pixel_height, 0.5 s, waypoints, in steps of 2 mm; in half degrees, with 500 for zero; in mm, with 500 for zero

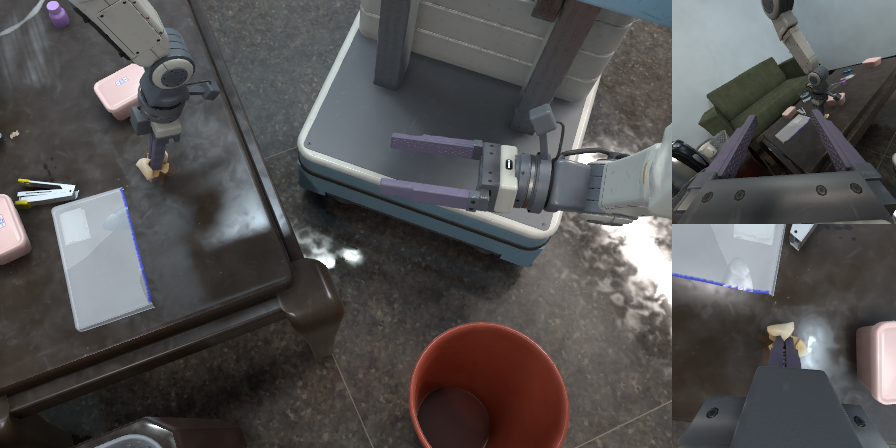R -302 966 539, -28 95 -13, -43 0 90, 2. L 74 671 371, -98 7 19, 20 40 90, 80. Camera 1380, 0 92 40, 100 -1 0

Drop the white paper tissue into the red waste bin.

R181166233500489500498 L395162355
